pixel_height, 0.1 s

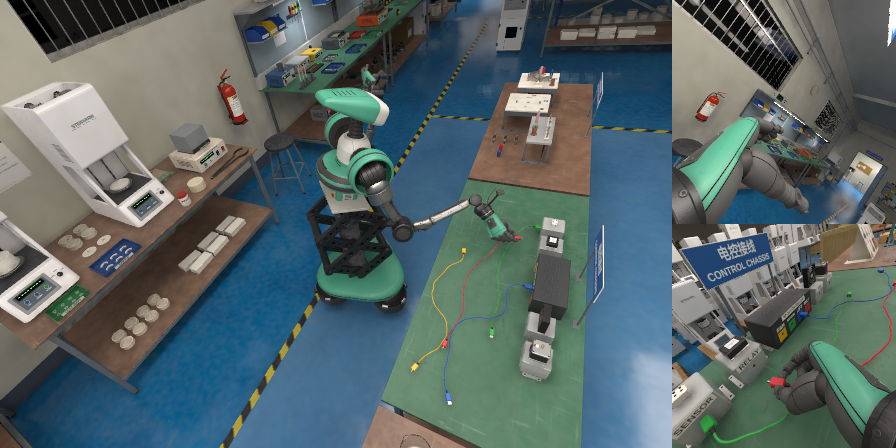R 557 1116 968, 75 66 -11, -18 4 -98, 1, tips 15 37 123, 16 60 124, 7 45 63, -10 43 56, -22 42 51. L 99 705 1945, 49 7 87, 79 39 -48, 96, tips 15 12 123, 21 -106 124, 4 -106 125, -13 -107 122, -28 -104 102. Base. Camera 1170, -12 68 72, 98 18 0

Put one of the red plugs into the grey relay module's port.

R520239047500524503499t506537479i508462477m500500500r500499500l500500500 L374070465 B500500500
